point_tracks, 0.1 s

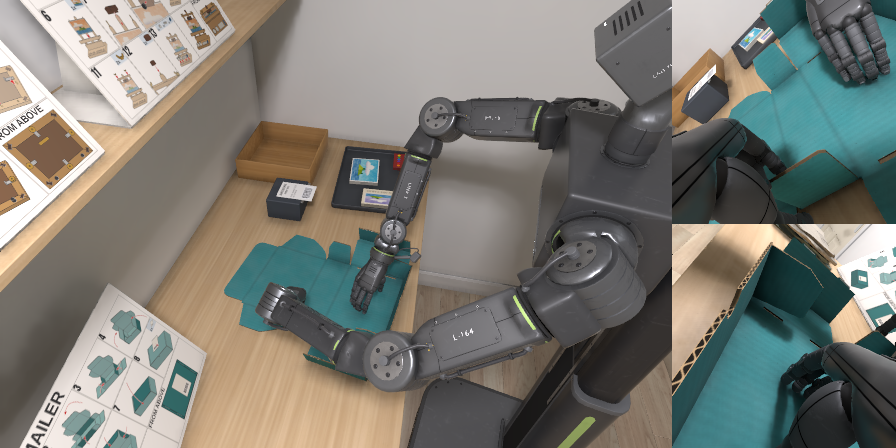R 95 201 1172, -2 73 68, -59 54 -60, 74, tips 13 -5 105, 18 81 105, 4 82 104, -11 83 102, -23 82 89. L -92 225 1080, -1 73 69, -19 68 -71, 19, tips 13 -16 105, 13 -59 106, 5 -36 62, -8 -34 56, -18 -33 50. Base. Camera 1763, 1 -73 -69
0: (374.2, 268.7, 1.091)
1: (379.8, 287.2, 1.201)
2: (360.9, 309.9, 1.144)
3: (0.013, -0.005, 0.105)
4: (0.018, 0.081, 0.105)
5: (0.004, 0.082, 0.104)
6: (-0.011, 0.083, 0.102)
7: (-0.023, 0.082, 0.089)
10: (295.0, 283.8, 0.997)
11: (295.8, 321.1, 1.066)
12: (299.7, 308.1, 1.094)
13: (0.013, -0.016, 0.105)
14: (0.013, -0.059, 0.106)
15: (0.005, -0.036, 0.062)
16: (-0.008, -0.034, 0.056)
17: (-0.018, -0.033, 0.050)
base: (0.000, 0.000, 0.000)

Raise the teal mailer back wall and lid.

0: (374.1, 271.1, 1.097)
1: (380.0, 289.2, 1.207)
2: (361.5, 311.7, 1.152)
3: (0.013, -0.003, 0.105)
4: (0.018, 0.082, 0.105)
5: (0.004, 0.082, 0.105)
7: (-0.023, 0.084, 0.088)
10: (294.7, 284.1, 0.998)
11: (295.8, 320.2, 1.069)
12: (299.1, 309.2, 1.092)
13: (0.013, -0.020, 0.105)
14: (0.013, -0.053, 0.106)
15: (0.006, -0.037, 0.063)
